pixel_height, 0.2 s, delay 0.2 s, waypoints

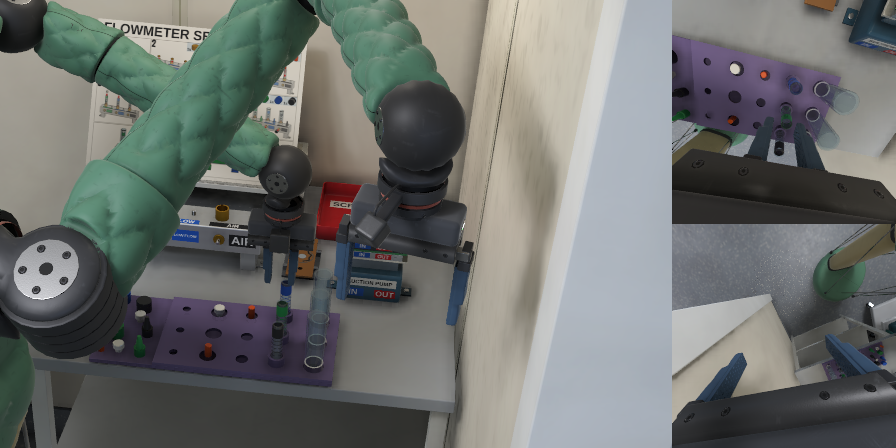R 115 708 958, 0 100 0, -96 0 28, 110. L -19 1128 1574, 0 100 0, 100 0 -8, 29. Base. Camera 1272, 4 54 84, 100 -7 0

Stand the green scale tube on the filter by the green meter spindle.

R396296565500500500500 L282286131500500500500 B500500499
